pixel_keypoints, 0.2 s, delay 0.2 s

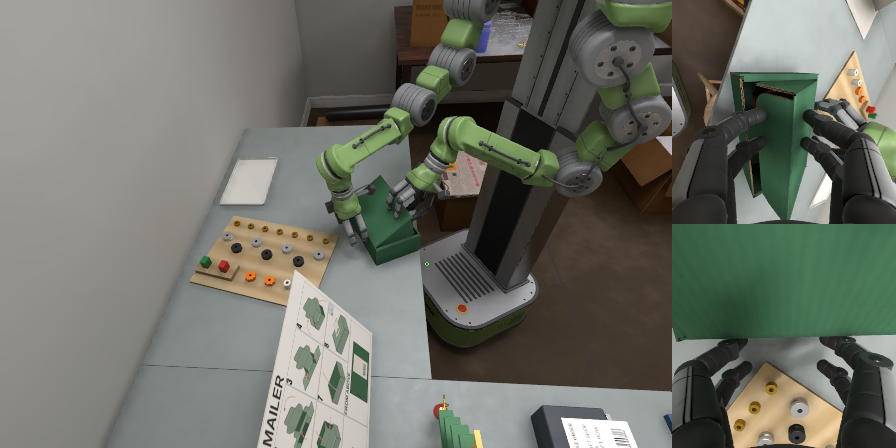R 46 14 1071, 19 63 75, 35 67 -66, 80, tips 19 -48 147, 18 48 146, -18 48 147, -18 -48 147. L 183 -33 1011, -44 74 50, -82 -11 -56, 40, tips 18 28 147, 18 -28 147, -18 -29 147, -18 28 147. Base. Camera 852, -8 -68 -73

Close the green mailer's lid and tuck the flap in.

R508464501509490498521521504t500501500i500500500m500500500r500500500 L587435509559486518572487510t499500500i500501500m500500500r500500500 B500500500
